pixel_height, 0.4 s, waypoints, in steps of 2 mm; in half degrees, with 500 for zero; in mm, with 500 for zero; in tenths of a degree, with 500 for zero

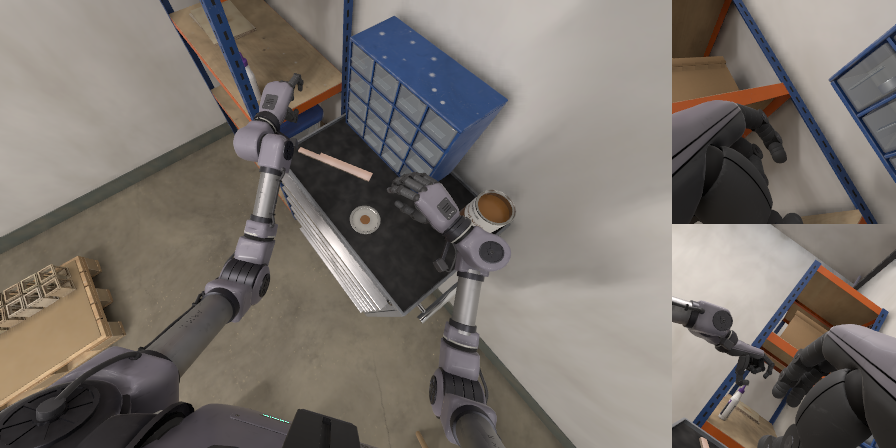R 148 513 271, -56 59 58, -41 -81 42, 34, tips 15 22 124, 23 71 125, 5 72 125, -13 73 122, -34 73 109. L -108 506 579, 30 65 70, -14 76 -64, 28, tips 15 -17 109, 24 -76 110, 5 -44 75, -11 -40 66, -27 -37 59. Base. Camera 1669, 0 93 36, 100 0 0

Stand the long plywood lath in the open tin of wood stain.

R394194579499499500502t500499500i500502500m500501500r500500500l500500500 L295099581504498498501t500501500i501499500m500501499r500500499l500500500 B500500500
